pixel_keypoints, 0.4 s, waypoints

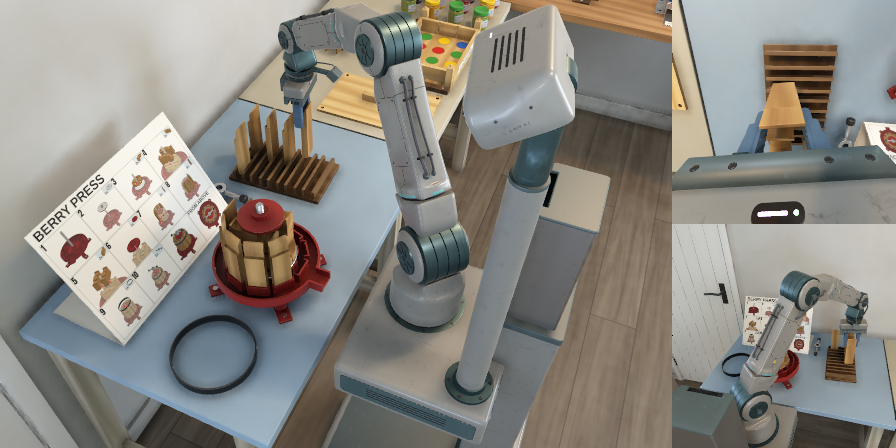R -82 -261 1567, 0 68 74, -27 71 -65, 39. Base. Camera 1146, 0 -68 -73

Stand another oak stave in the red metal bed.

R480286441477341443484360447 B500500500
